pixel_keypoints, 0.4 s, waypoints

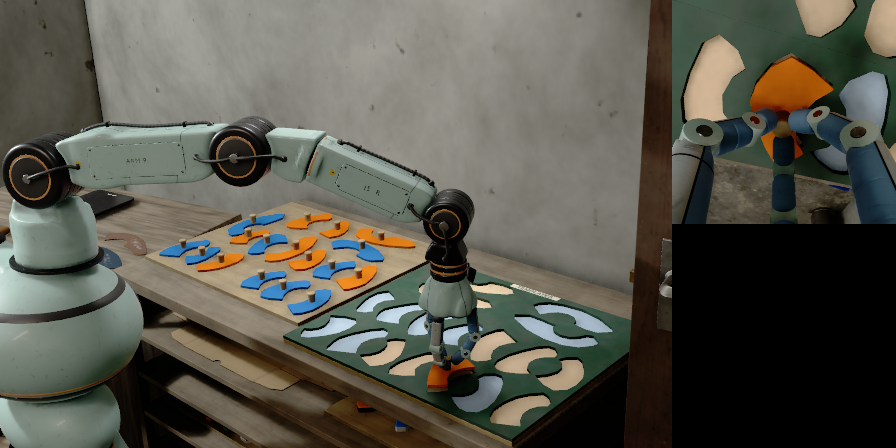R 187 223 1534, 3 93 35, 50 29 -81, 12, tips 0 -14 146, 11 6 146, -12 7 146. Base. Camera 817, -6 -93 -36

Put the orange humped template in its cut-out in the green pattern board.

R609605501606698498612706504t499507497i494496497m509493495 B499500500
